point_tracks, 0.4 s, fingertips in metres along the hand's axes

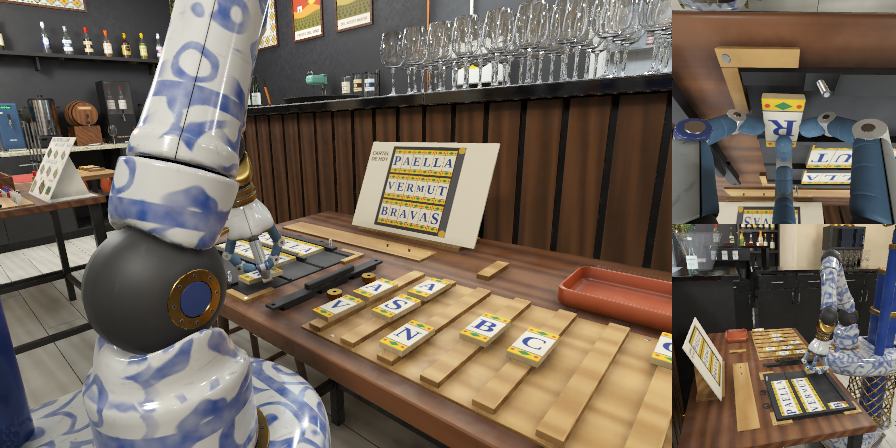R -134 92 791, 22 88 41, -29 -35 89, 25, tips 0 -31 132, 23 13 132, -4 2 130. Base. Camera 291, -4 -97 -25
0: (245.2, 215.0, 0.741)
1: (266.2, 276.6, 0.770)
2: (263.0, 265.9, 0.811)
3 thumb: (0.000, -0.031, 0.132)
4 index: (0.023, 0.013, 0.132)
5 middle: (-0.004, 0.002, 0.130)
base: (0.000, 0.000, 0.000)

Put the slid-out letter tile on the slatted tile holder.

0: (280.0, 202.3, 0.730)
1: (299.8, 264.9, 0.761)
2: (295.3, 255.6, 0.798)
3 thumb: (0.000, -0.029, 0.131)
4 index: (0.021, 0.012, 0.131)
